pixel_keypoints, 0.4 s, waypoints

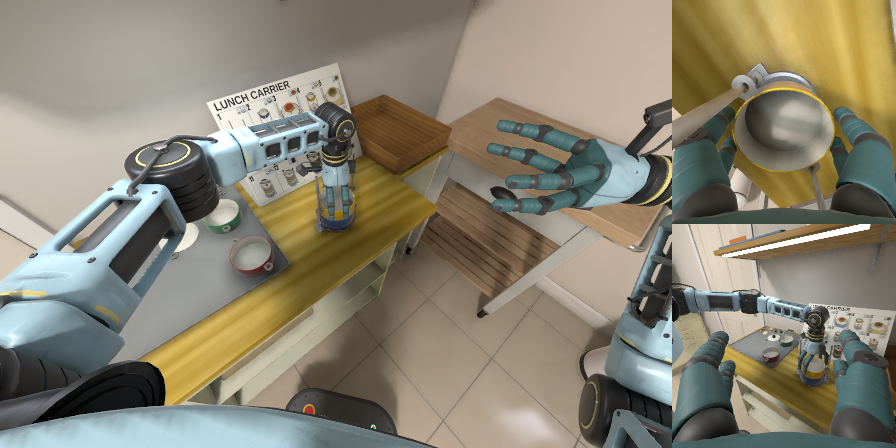R 228 -82 335, -95 -20 25, 32 -72 61, 112, tips 19 -66 131, 19 66 131, -19 66 131, -19 -66 131. L -2 -66 679, 1 62 79, -15 -78 61, 103, tips 19 60 131, 19 -59 131, -19 -60 131, -19 60 131. Base. Camera 565, 0 -62 -78

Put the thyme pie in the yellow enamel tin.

R777428500673455500663370500 L498400479i500500500m500500500r500500500 B500500500
